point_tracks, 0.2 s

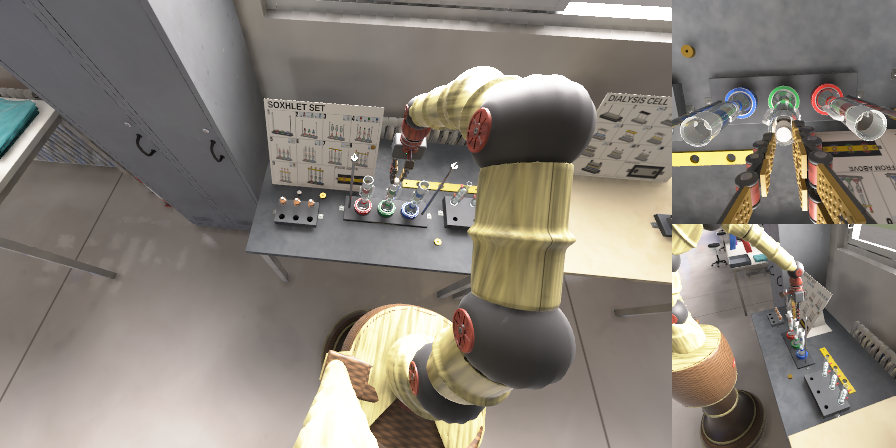R 217 -168 908, 0 41 91, -99 -9 4, 19. Base. Camera 1736, 0 -41 -91
0: (405.1, 152.5, 0.799)
1: (402.2, 175.5, 0.907)
2: (391.1, 174.6, 0.909)
base: (0.000, 0.000, 0.000)

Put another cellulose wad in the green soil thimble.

0: (405.1, 152.5, 0.800)
1: (404.3, 175.7, 0.908)
2: (389.1, 174.5, 0.910)
